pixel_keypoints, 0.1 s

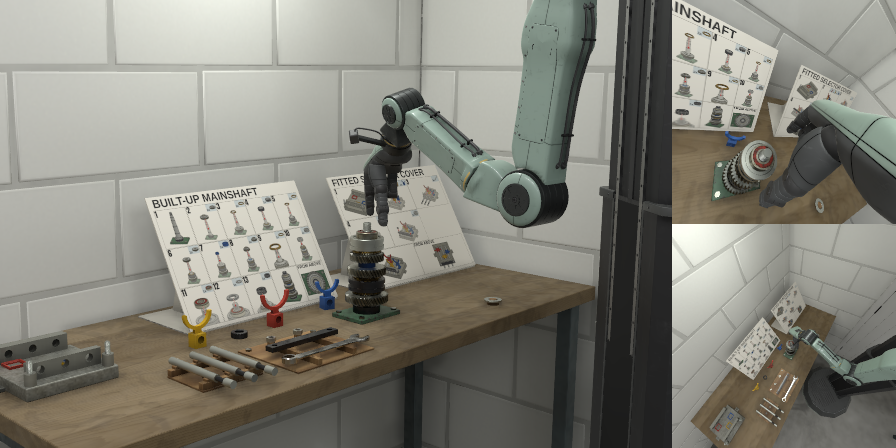R 88 -23 1945, -3 99 17, -17 -17 97, 73, tips 20 -5 149, 19 123 149, 7 53 90, -13 48 79. Base. Camera 1362, 0 -98 -17

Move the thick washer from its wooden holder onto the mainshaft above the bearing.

R565399505562485509557477502t500511499i500489501m500500500r500500500 B500500500
